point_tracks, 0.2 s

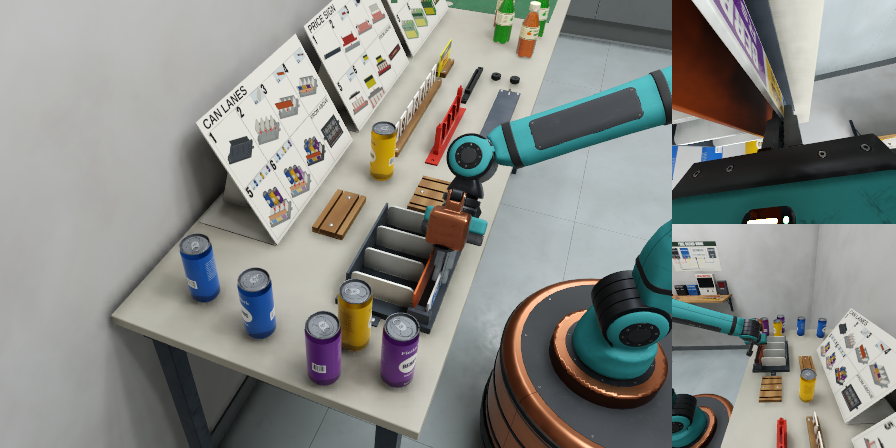R 193 96 1096, -26 96 6, 92 26 -30, 3. Camera 861, -1 -74 -67
0: (456.7, 212.5, 1.089)
1: (433.2, 273.1, 1.100)
2: (445.3, 276.7, 1.093)

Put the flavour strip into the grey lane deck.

0: (456.4, 214.8, 1.094)
1: (433.8, 275.4, 1.104)
2: (444.4, 278.5, 1.098)
